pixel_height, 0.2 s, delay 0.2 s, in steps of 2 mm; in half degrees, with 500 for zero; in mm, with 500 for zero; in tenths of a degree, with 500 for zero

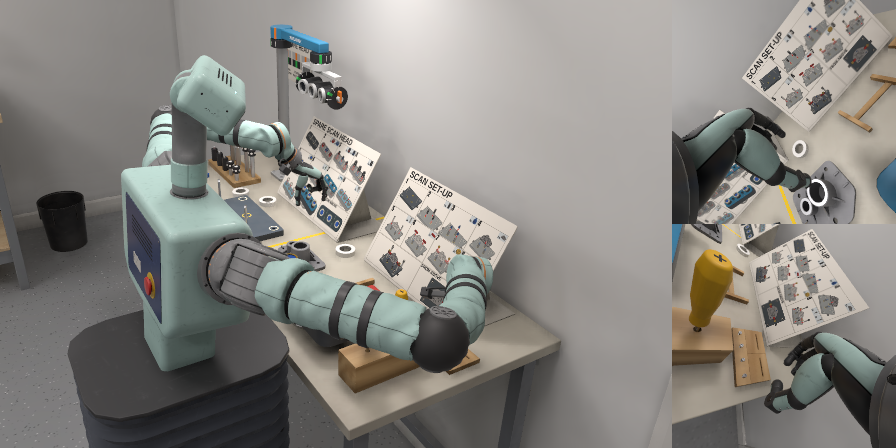R 270 798 1104, 0 100 0, 29 0 96, 15, tips 14 21 91, 14 60 92, 6 37 62. L -57 714 1537, -1 100 0, -90 -1 -43, 40, tips 13 -3 105, 13 -75 105, 6 -37 62. Base. Camera 1746, 1 46 89, 100 -1 0

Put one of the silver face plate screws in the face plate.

R457341437500469500489t500504498i501491497m500500499 L310199516500500500499t500499500i500500500m500500500 B500500500
